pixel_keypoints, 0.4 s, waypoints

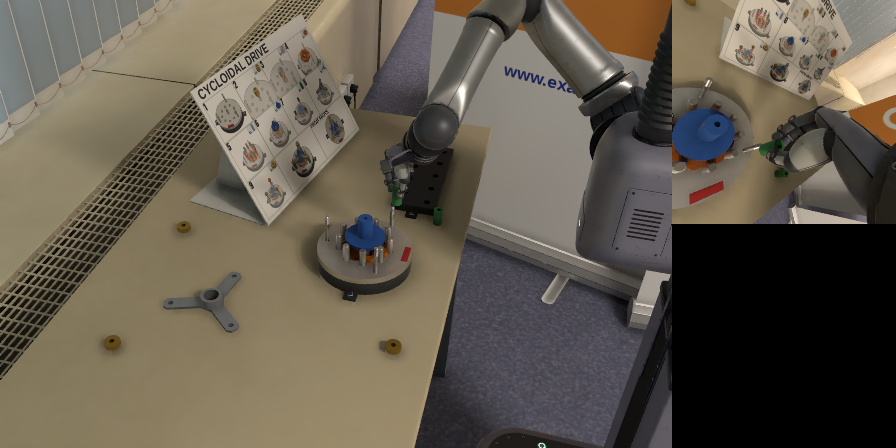R 111 -64 1333, 1 79 61, -37 -56 74, 12, tips 13 26 104, 20 50 105, 5 51 105, -8 35 51. Base. Camera 903, 0 -79 -61

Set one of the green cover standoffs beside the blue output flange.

R560359504558449507554440501t500504499i500498499m500497499r500500499 B500500500
